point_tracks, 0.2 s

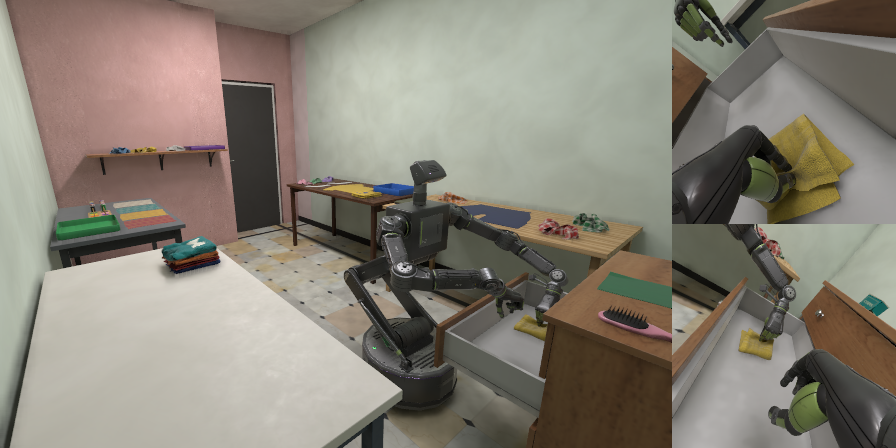R 663 342 1266, 17 92 35, 92 -27 27, 18, tips 15 24 125, 15 70 125, 7 43 74, -10 40 66, -21 39 59. L 926 449 1482, 2 96 26, 77 -18 60, 0, tips 15 -36 125, 16 -53 126, 6 -45 63, -10 -43 56, -22 -42 51. Base. Camera 1370, -2 -96 -27
0: (506.5, 284.9, 1.224)
1: (502.1, 313.0, 1.261)
2: (509.8, 309.6, 1.272)
3: (0.015, 0.024, 0.125)
4: (0.015, 0.070, 0.125)
5: (0.007, 0.043, 0.074)
6: (-0.010, 0.040, 0.066)
7: (-0.021, 0.039, 0.059)
10: (542.9, 298.1, 1.450)
11: (540.0, 321.2, 1.488)
12: (538.3, 322.8, 1.475)
13: (0.015, -0.036, 0.125)
14: (0.016, -0.053, 0.126)
15: (0.006, -0.045, 0.063)
16: (-0.010, -0.043, 0.056)
17: (-0.022, -0.042, 0.051)
base: (0.000, 0.000, 0.000)

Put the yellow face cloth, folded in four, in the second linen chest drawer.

0: (506.5, 284.9, 1.224)
1: (502.1, 313.0, 1.262)
2: (509.8, 309.6, 1.272)
3: (0.015, 0.023, 0.124)
7: (-0.022, 0.040, 0.059)
10: (542.8, 298.1, 1.451)
11: (539.9, 321.2, 1.488)
12: (538.2, 322.8, 1.476)
13: (0.020, -0.068, 0.109)
14: (0.023, -0.021, 0.107)
15: (0.006, -0.044, 0.064)
16: (-0.010, -0.042, 0.057)
17: (-0.021, -0.041, 0.051)
